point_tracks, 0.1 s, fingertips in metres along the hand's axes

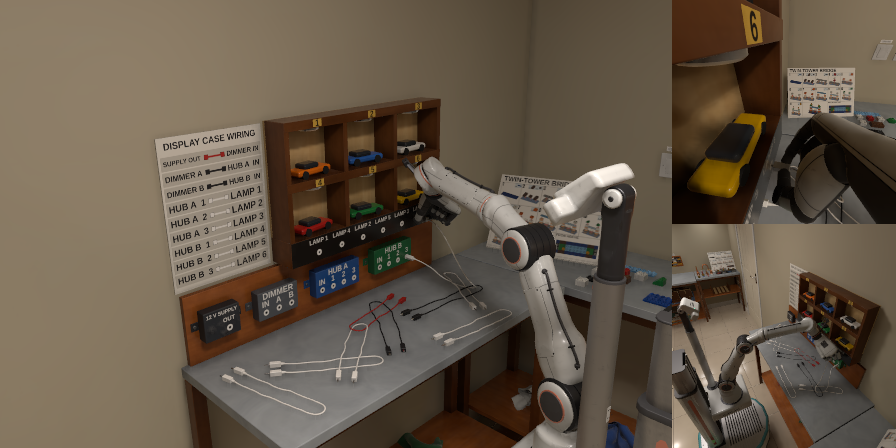R 293 -7 1961, -31 68 67, 81 -19 56, 0, tips 23 53 153, 26 81 157, 9 64 89, -15 62 79, -32 60 72. Base. Camera 835, -4 -95 -31
0: (438.8, 195.1, 1.881)
1: (421.2, 221.3, 1.955)
2: (425.6, 220.2, 1.966)
3 thumb: (0.023, 0.053, 0.153)
4 index: (0.026, 0.081, 0.157)
5 middle: (0.009, 0.064, 0.089)
6 ring: (-0.015, 0.062, 0.079)
7 little: (-0.032, 0.060, 0.072)
base: (0.000, 0.000, 0.000)

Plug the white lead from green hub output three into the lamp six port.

0: (436.9, 193.8, 1.884)
1: (419.5, 220.1, 1.958)
2: (423.9, 219.0, 1.969)
3 thumb: (0.027, 0.068, 0.146)
4 index: (0.029, 0.065, 0.148)
6 ring: (-0.015, 0.062, 0.078)
7 little: (-0.031, 0.060, 0.072)
